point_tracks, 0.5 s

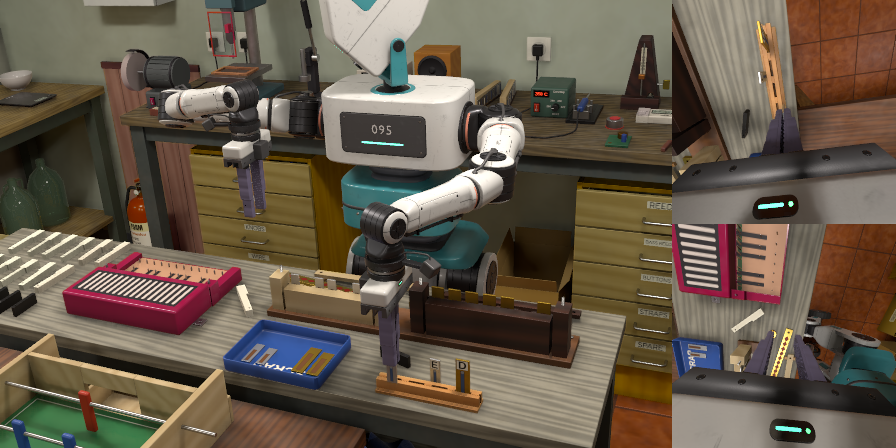R -182 -37 1874, 8 91 41, 43 -40 81, 37. L 97 234 1469, 7 91 41, -40 40 -82, 2. Base. Camera 906, -8 -91 -41
0: (247.7, 156.3, 1.825)
1: (247.6, 211.6, 1.850)
2: (260.5, 201.8, 1.897)
10: (386.7, 296.2, 1.420)
11: (387.7, 359.1, 1.460)
12: (392.2, 352.3, 1.478)
base: (0.000, 0.000, 0.000)

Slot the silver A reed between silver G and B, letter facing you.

10: (392.5, 244.3, 1.418)
11: (391.4, 307.9, 1.461)
12: (399.3, 303.6, 1.473)
